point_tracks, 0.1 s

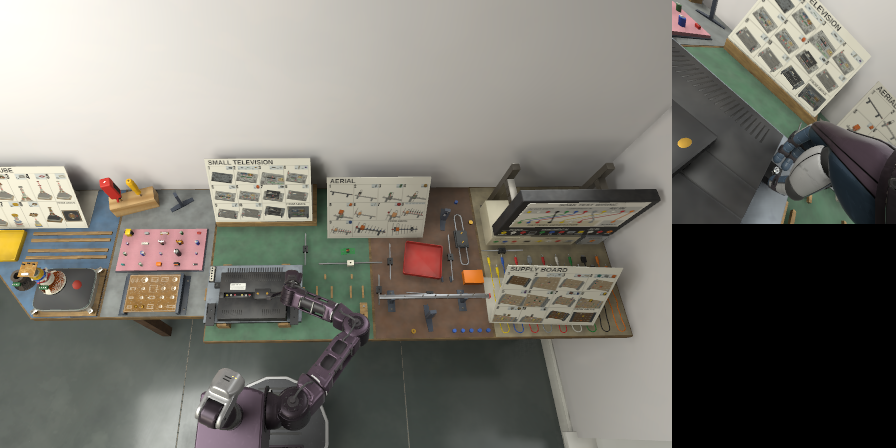R -178 234 1671, -4 42 90, -1 -91 42, 14, tips 12 26 105, 20 53 105, 5 52 105, -8 34 54, -18 34 48. Base. Camera 2472, 1 -43 -90
0: (287.8, 272.7, 1.563)
1: (289.6, 286.5, 1.664)
2: (289.9, 278.2, 1.678)
3: (0.012, 0.026, 0.105)
4: (0.020, 0.053, 0.105)
5: (0.005, 0.052, 0.105)
6: (-0.008, 0.034, 0.054)
7: (-0.018, 0.034, 0.048)
base: (0.000, 0.000, 0.000)

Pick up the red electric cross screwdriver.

0: (287.4, 270.9, 1.544)
1: (289.3, 285.1, 1.645)
2: (289.6, 276.7, 1.660)
4: (0.020, 0.052, 0.105)
6: (-0.008, 0.034, 0.055)
